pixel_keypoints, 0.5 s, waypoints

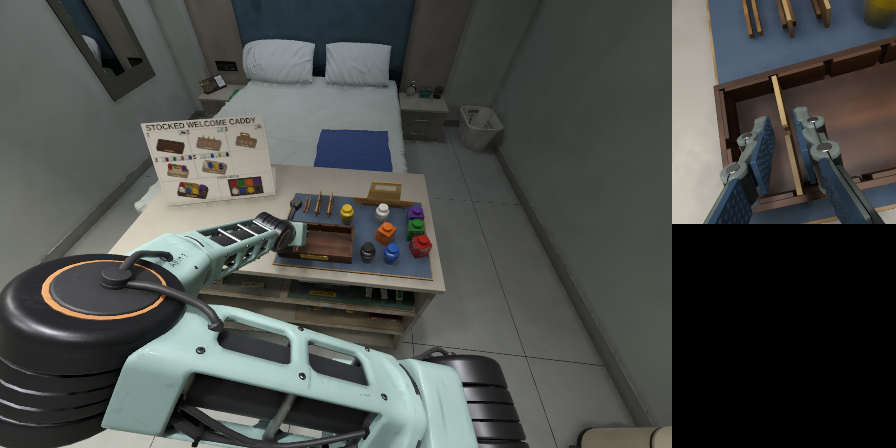R -118 33 795, 7 6 100, 99 8 -8, 22. Base. Camera 1479, 0 -65 -76

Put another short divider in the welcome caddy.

R465468553464474545480477545 B500500500
